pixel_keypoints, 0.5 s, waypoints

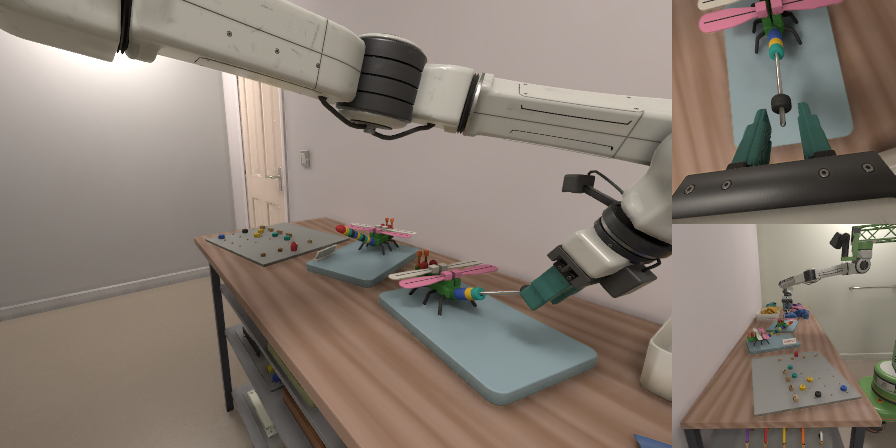R 293 99 430, -21 65 72, 93 -10 36, 33. Base. Camera 325, -1 -97 -23

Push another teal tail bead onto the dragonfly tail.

R769472506690574492718566488 B500500500
